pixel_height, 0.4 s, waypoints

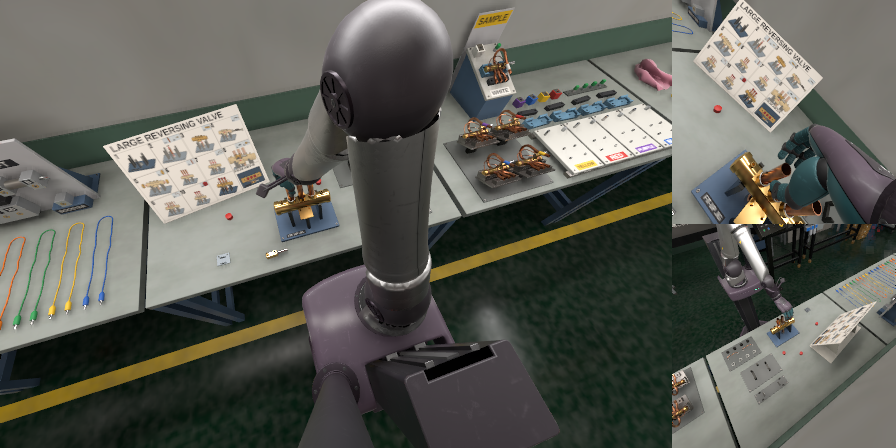R -148 618 442, -3 100 3, -59 -5 81, 31, tips 15 24 125, 21 70 125, 4 70 126, -13 70 121, -28 72 109. Base. Camera 822, 0 89 46, 100 0 0

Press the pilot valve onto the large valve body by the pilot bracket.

R284182231500500500499t500500500i500501500m500500500r500500500l501500500 B500500500
